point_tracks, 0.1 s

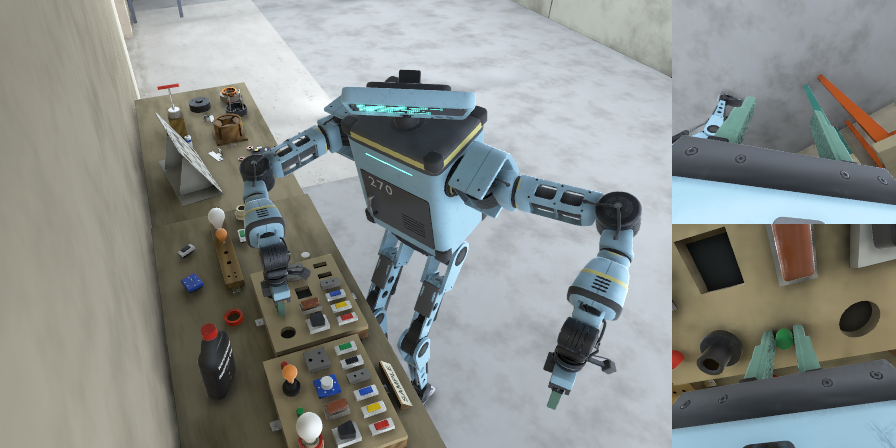R -167 251 1590, 2 78 63, 35 59 -73, 24. L 540 412 1304, 3 78 63, -51 55 -66, 68. Base. Camera 1258, -2 -78 -63
0: (275.5, 278.4, 1.515)
1: (277.1, 301.8, 1.606)
2: (281.1, 312.1, 1.574)
10: (567.2, 360.6, 1.229)
11: (550.9, 404.8, 1.275)
12: (559.2, 377.5, 1.333)
base: (0.000, 0.000, 0.000)

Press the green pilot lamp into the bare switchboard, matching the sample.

0: (275.0, 274.6, 1.506)
1: (276.2, 297.4, 1.600)
2: (281.0, 309.9, 1.561)
10: (567.3, 360.3, 1.229)
11: (551.0, 404.6, 1.275)
12: (559.3, 377.3, 1.333)
